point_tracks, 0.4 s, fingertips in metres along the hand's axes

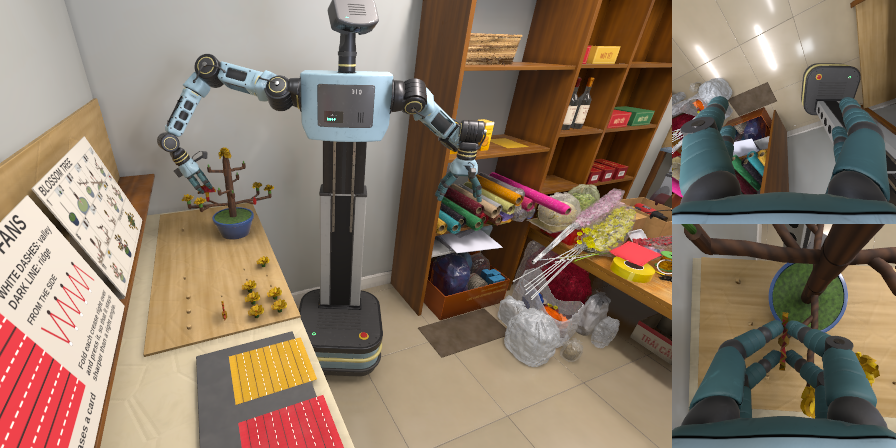R -531 -147 1408, 39 70 60, 43 44 -79, 1, tips 19 -8 131, 19 10 131, -19 7 130, -19 -10 130. L 421 -97 1193, -2 88 47, -100 -3 2, 112, tips 19 66 131, 19 -66 131, -19 -66 131, -19 66 131. Base. Camera 751, 2 -88 -47
0: (185.0, 163.2, 1.337)
1: (203.9, 186.0, 1.417)
2: (204.6, 187.8, 1.400)
3 thumb: (0.019, -0.008, 0.131)
4 index: (0.019, 0.010, 0.131)
5 middle: (-0.019, 0.007, 0.130)
6 ring: (-0.019, -0.010, 0.130)
10: (464.0, 161.0, 1.137)
11: (438.0, 194.1, 1.194)
12: (476.6, 195.3, 1.192)
13 thumb: (0.019, 0.066, 0.131)
14 index: (0.019, -0.066, 0.131)
15 middle: (-0.019, -0.066, 0.131)
16 ring: (-0.019, 0.066, 0.131)
base: (0.000, 0.000, 0.000)

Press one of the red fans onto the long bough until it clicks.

0: (185.2, 163.5, 1.338)
1: (204.1, 186.3, 1.418)
2: (204.7, 188.0, 1.402)
3 thumb: (0.019, -0.009, 0.131)
4 index: (0.019, 0.011, 0.131)
5 middle: (-0.019, 0.008, 0.130)
6 ring: (-0.019, -0.011, 0.130)
10: (464.0, 161.0, 1.137)
11: (438.0, 194.1, 1.195)
12: (476.5, 195.3, 1.192)
